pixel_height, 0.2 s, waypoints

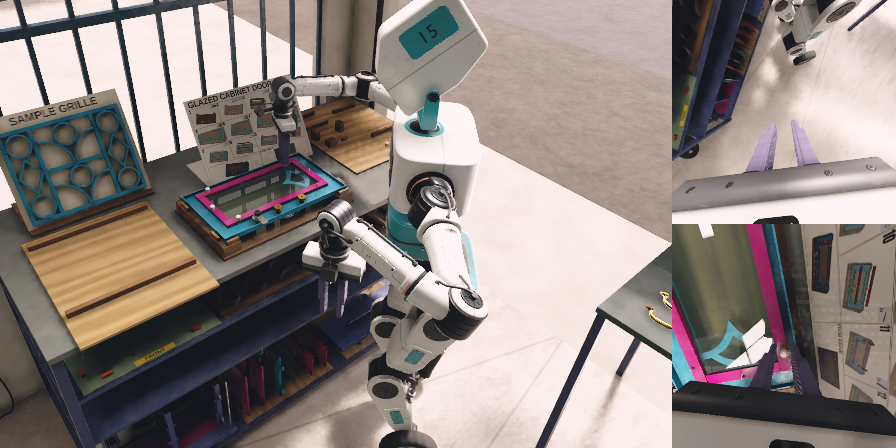R -133 1044 1697, 1 100 0, -34 1 94, 27. L 31 956 915, 0 100 0, 95 0 -30, 27. Base. Camera 1123, 3 61 79, 100 -4 0

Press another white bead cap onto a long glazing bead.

R284156084500501501500 L331307168 B500500500
